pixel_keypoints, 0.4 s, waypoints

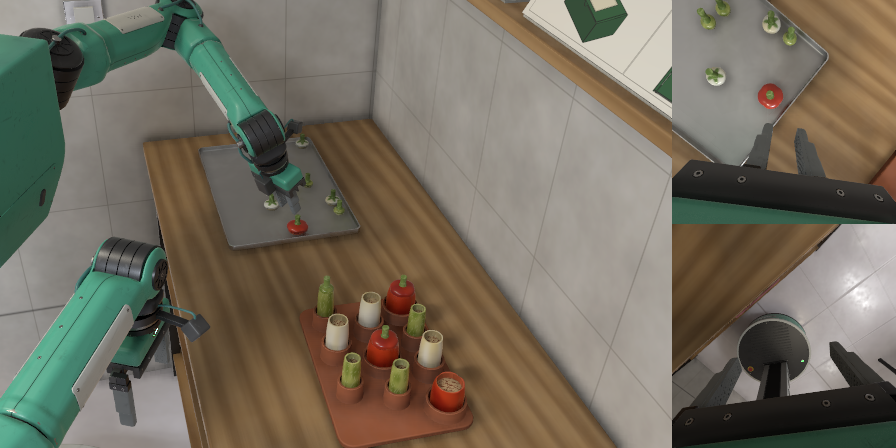R -267 226 1077, -5 82 57, -19 55 -81, 110. L -99 -43 1605, 20 62 76, 73 42 -54, 28. Base. Camera 1854, 5 -82 -57

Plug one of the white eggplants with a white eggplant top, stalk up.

R302643500 L420379587442440583428427582 B500500500
